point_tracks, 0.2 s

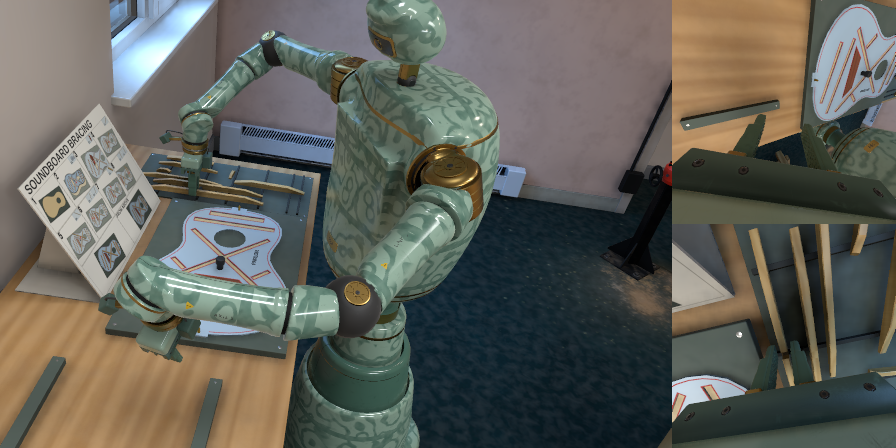R -392 -98 1704, -15 82 55, 4 -55 83, 19. L -258 195 1043, 2 50 86, 33 -82 47, 50. Base. Camera 940, 15 -82 -55
0: (193.8, 149.0, 1.638)
1: (191.1, 191.2, 1.688)
2: (194.5, 184.1, 1.720)
10: (164.0, 311.5, 0.940)
11: (191.4, 320.0, 1.060)
12: (172.8, 357.8, 1.027)
base: (0.000, 0.000, 0.000)

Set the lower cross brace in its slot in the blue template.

0: (194.1, 149.6, 1.639)
1: (191.4, 191.7, 1.689)
2: (194.7, 184.6, 1.722)
10: (164.3, 311.5, 0.940)
11: (191.7, 320.0, 1.060)
12: (173.0, 357.7, 1.027)
